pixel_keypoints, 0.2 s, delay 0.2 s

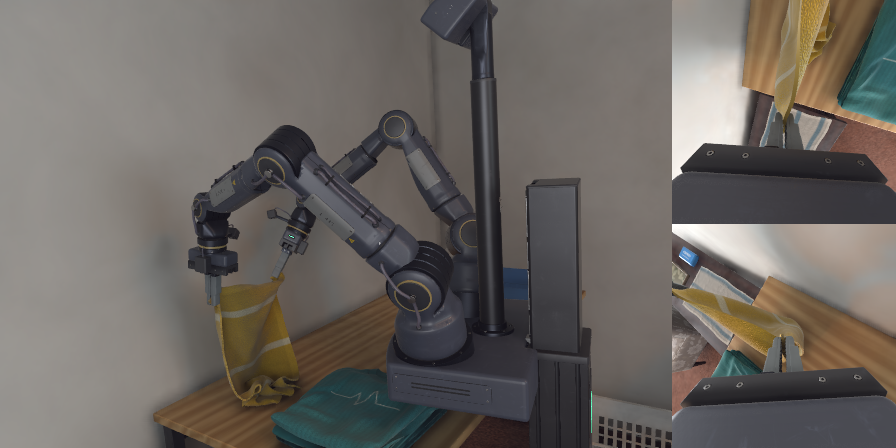R -165 137 1458, -43 90 -11, 0 12 99, 6. L -290 179 1243, -4 98 20, 89 12 -43, 3. Base. Camera 1404, -8 -99 -15

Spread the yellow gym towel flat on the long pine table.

R458494485438553492443553497 L380517493380591498376589495 B500500500
